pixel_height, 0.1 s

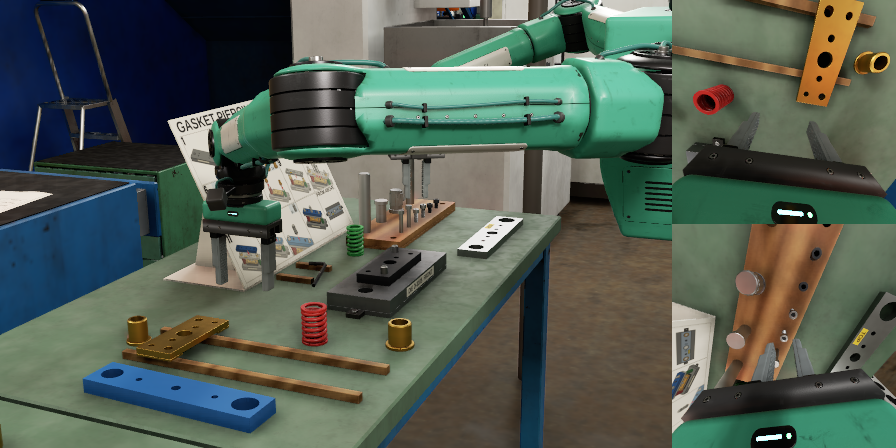R 154 428 1808, -1 100 0, 100 1 8, 26. L -150 432 1283, -1 100 -2, -90 0 44, 71. Base. Camera 513, -1 26 96, 100 3 0

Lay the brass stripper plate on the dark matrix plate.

R415191085 L215291073499500500500 B500500500
